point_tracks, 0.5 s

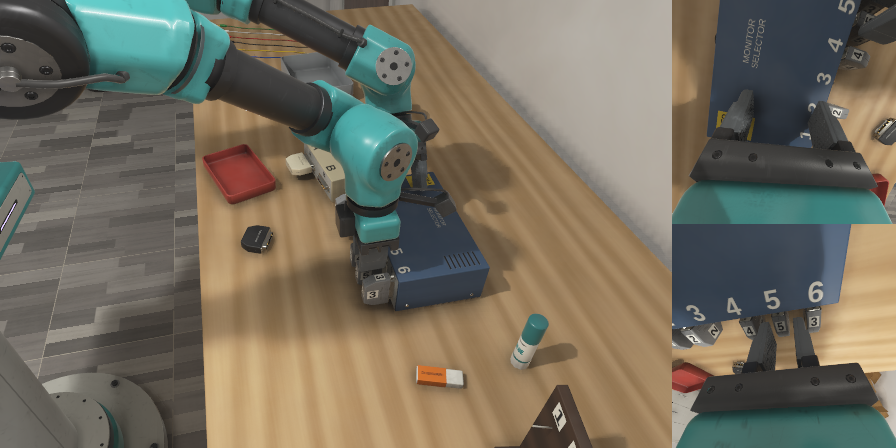R 49 44 734, 1 73 68, 21 67 -71, 24. L 103 -63 832, 14 96 24, -96 19 -22, 69. Camera 611, 1 -73 -68
0: (371.8, 190.0, 0.652)
1: (364.5, 242.3, 0.750)
2: (372.3, 263.6, 0.718)
10: (388.4, 113.3, 0.803)
11: (371.4, 190.4, 0.822)
12: (420.8, 181.0, 0.842)

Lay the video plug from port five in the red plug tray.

0: (371.7, 209.0, 0.680)
1: (364.4, 257.6, 0.777)
2: (372.0, 278.6, 0.745)
10: (386.2, 127.3, 0.818)
11: (368.2, 202.5, 0.837)
12: (417.1, 193.7, 0.857)
